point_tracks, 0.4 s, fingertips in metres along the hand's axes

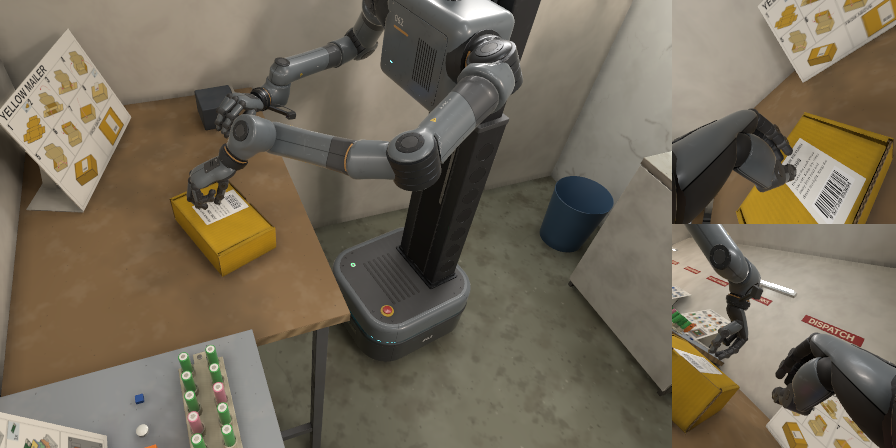R -290 -247 1320, -57 81 -12, -21 -29 -93, 12, tips 17 33 123, 25 62 124, 6 61 124, -13 40 66. L -297 -56 1182, -8 69 72, 97 -12 22, 13, tips 17 -31 123, 25 -61 125, 6 -61 125, -13 -40 67. Base. Camera 1743, 5 -69 -72
0: (252.0, 93.9, 1.335)
1: (227.5, 132.2, 1.335)
2: (222.5, 126.5, 1.305)
3 thumb: (0.017, 0.033, 0.123)
4 index: (0.025, 0.062, 0.124)
5 middle: (0.006, 0.061, 0.124)
6 ring: (-0.013, 0.040, 0.066)
10: (203.7, 159.2, 1.096)
11: (216.4, 198.3, 1.186)
12: (202.0, 199.9, 1.179)
13 thumb: (0.017, -0.031, 0.123)
14 index: (0.025, -0.061, 0.125)
15 middle: (0.006, -0.061, 0.125)
16 ring: (-0.013, -0.040, 0.067)
base: (0.000, 0.000, 0.000)

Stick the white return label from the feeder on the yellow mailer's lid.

0: (251.8, 94.0, 1.335)
1: (227.4, 132.3, 1.335)
2: (222.3, 126.7, 1.305)
5 middle: (0.006, 0.060, 0.124)
10: (214.8, 158.5, 1.120)
11: (225.4, 195.8, 1.212)
12: (213.0, 200.8, 1.197)
13 thumb: (0.017, -0.032, 0.123)
14 index: (0.025, -0.062, 0.125)
15 middle: (0.006, -0.062, 0.124)
16 ring: (-0.013, -0.040, 0.066)
